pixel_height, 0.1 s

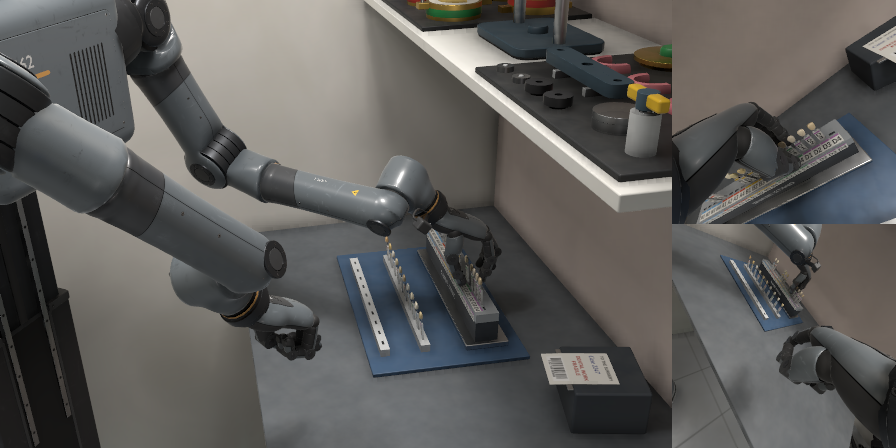R -94 647 882, 1 100 0, 78 0 62, 0, tips 36 77 95, 30 110 121, 6 41 65, -13 37 59. L 213 703 1213, 8 100 1, -98 8 -20, 24, tips 23 -29 124, 25 -64 125, 6 -76 125, -15 -76 121. Base. Camera 804, -2 44 90, 100 4 0

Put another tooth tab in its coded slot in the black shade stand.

Ri500500500m500500500r500500500 L469268111500500500499t500500500i500500500m500500500r500500500
